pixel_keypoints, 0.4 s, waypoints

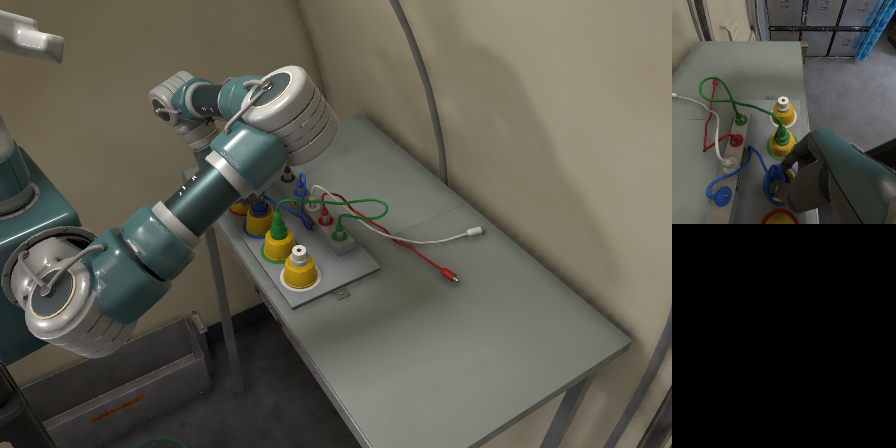R -145 -59 1097, 40 33 85, 23 87 -44, 1, tips 15 35 124, 16 59 126, 6 45 63, -10 43 56, -22 37 54. Base. Camera 794, 0 -74 -67

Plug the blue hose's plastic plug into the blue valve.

R386413501421448500422459502t502514495i503484494m500500500r500500500l500500500 B500500500
